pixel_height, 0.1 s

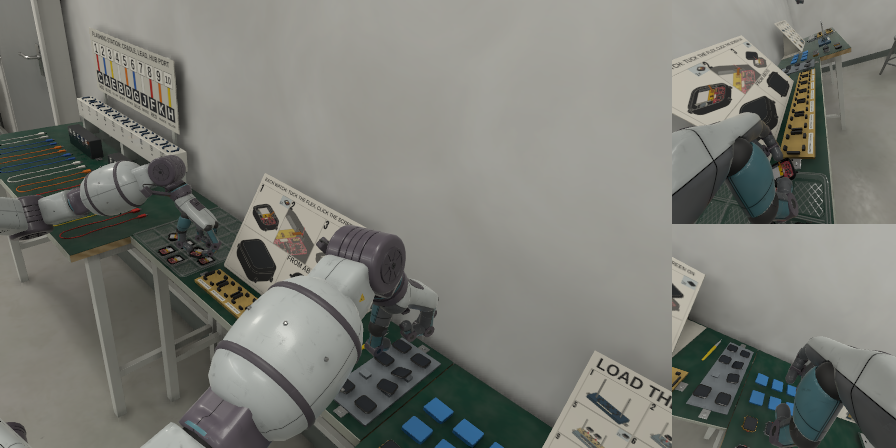R 151 589 654, -1 100 1, 84 1 55, 22, tips 24 29 133, 25 87 135, 8 55 93. L -336 815 1236, -5 99 -14, -96 -1 28, 18, tips 25 -31 134, 25 -84 135, 9 -56 79. Base. Camera 868, 4 49 87, 100 -8 0

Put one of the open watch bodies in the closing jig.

R397344278500500500501t500500500i500500500m500499500 L200255053500482499485t501493498i501506497m500501501 B500500500
